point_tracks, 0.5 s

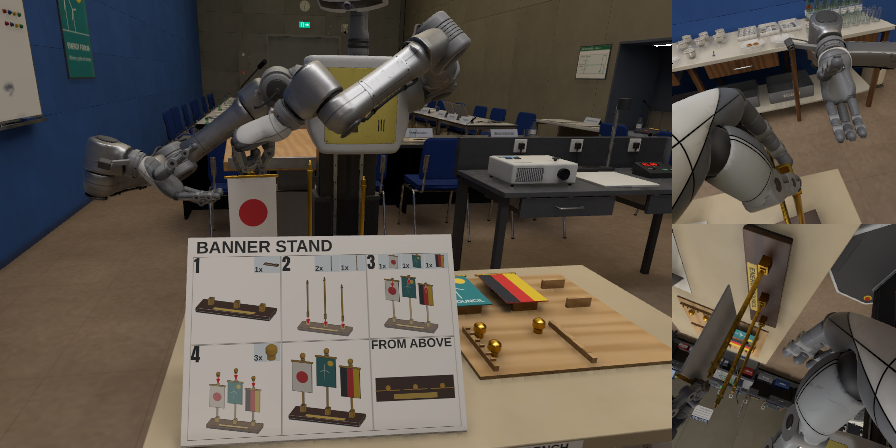R -303 -117 1056, 94 -28 -18, 33 84 44, 104, tips 9 -10 133, 25 112 135, 7 113 135, -11 113 131. L -178 -109 972, -15 73 67, 96 -6 28, 1, tips 17 -39 134, 17 -64 135, 7 -49 68, -11 -46 60. Base. Camera 509, 2 -95 -31
0: (156.6, 186.9, 1.077)
1: (190.0, 147.0, 1.029)
2: (214.5, 195.0, 1.083)
3: (0.009, -0.010, 0.133)
4: (0.025, 0.112, 0.135)
5: (0.007, 0.113, 0.135)
6: (-0.011, 0.113, 0.131)
10: (252.3, 121.2, 0.891)
11: (255.5, 170.9, 0.975)
12: (245.2, 171.1, 0.969)
13: (0.017, -0.039, 0.134)
14: (0.017, -0.064, 0.135)
15: (0.007, -0.049, 0.068)
16: (-0.011, -0.046, 0.060)
base: (0.000, 0.000, 0.000)

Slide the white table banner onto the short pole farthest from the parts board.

0: (156.8, 186.8, 1.077)
1: (190.2, 146.9, 1.029)
2: (214.7, 195.0, 1.083)
10: (253.0, 122.3, 0.898)
11: (255.8, 171.0, 0.983)
12: (246.3, 171.2, 0.977)
13: (0.021, -0.074, 0.116)
14: (0.024, -0.030, 0.117)
15: (0.007, -0.048, 0.068)
16: (-0.011, -0.045, 0.061)
